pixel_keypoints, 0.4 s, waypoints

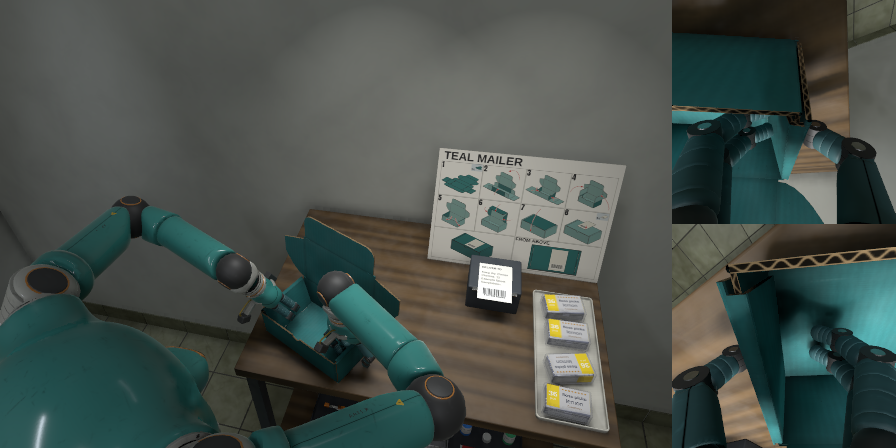R 39 288 1148, 16 69 70, -73 -39 56, 52, tips 0 -35 145, 12 34 146, -12 34 147. L -123 197 1240, 36 43 83, -75 -39 53, 17, tips 0 16 143, 12 -20 145, -12 -17 145. Base. Camera 1791, -6 -75 -65

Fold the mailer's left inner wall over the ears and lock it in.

R507651507531710503502682509t500500500i500522502m500499500 L418592515444620502449625507t500483493i500515496m500511495 B500500500
